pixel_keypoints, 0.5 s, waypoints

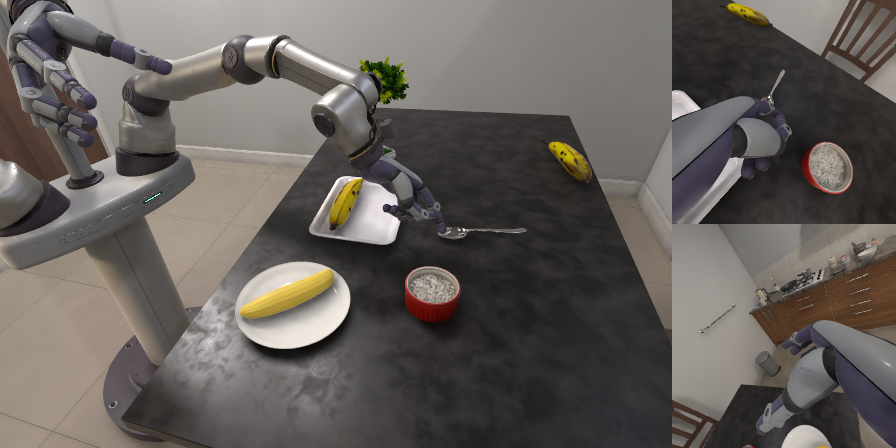R -225 -148 413, 89 44 7, -25 62 -74, 106, tips 16 -12 136, 28 115 137, 5 116 138, -18 116 134. L 139 16 703, 16 98 -11, -76 6 -65, 0, tips 36 -86 104, 29 -124 132, 6 -27 83, -11 -25 77. Camera 523, -6 -80 -59

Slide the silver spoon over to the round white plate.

R182211500 L574413553595495522599496526t500500501i500500500m500500500r500500500
